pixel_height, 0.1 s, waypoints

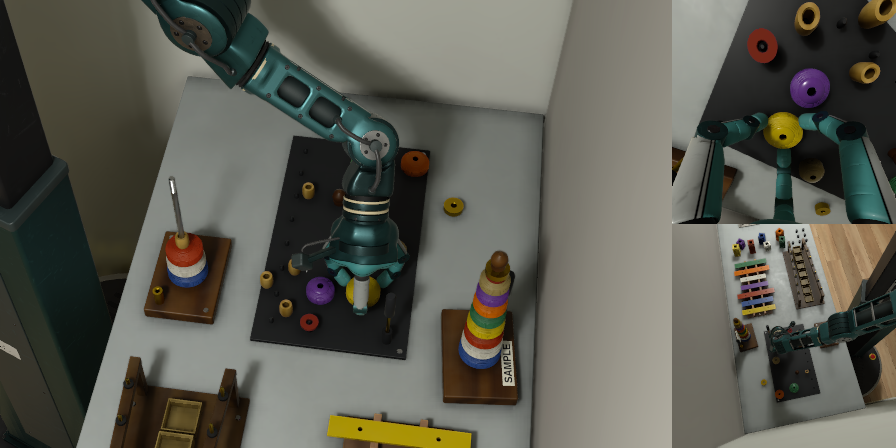R 46 1310 852, 0 100 0, 7 0 100, 44, tips 0 -30 152, 25 14 152, -27 16 152. Base. Camera 1332, 1 81 59, 100 -1 0

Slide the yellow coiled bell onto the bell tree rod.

R361280038500500500485t500507497i490495496m509494497 B500500500
